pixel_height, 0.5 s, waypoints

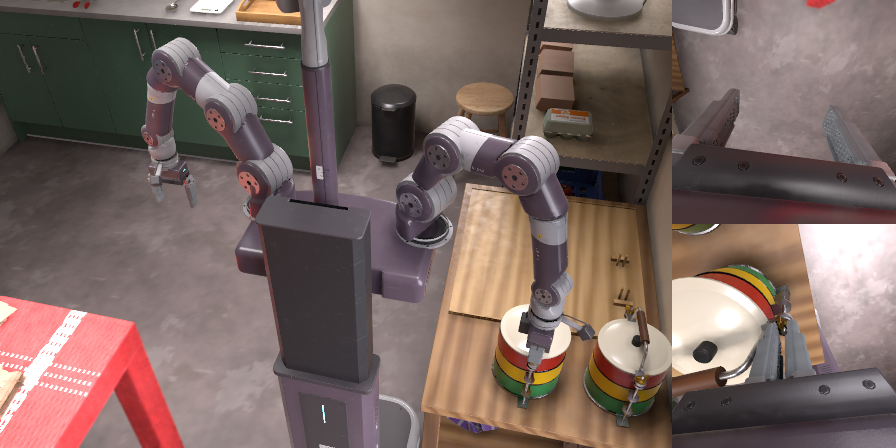R 385 1196 876, 1 100 -1, -37 0 -93, 10. L -507 1129 1395, 0 100 0, -96 0 28, 94. Base. Camera 1396, -3 67 75, 100 5 0

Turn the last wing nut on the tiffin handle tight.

R534352204499388501501 L175198267 B500500500
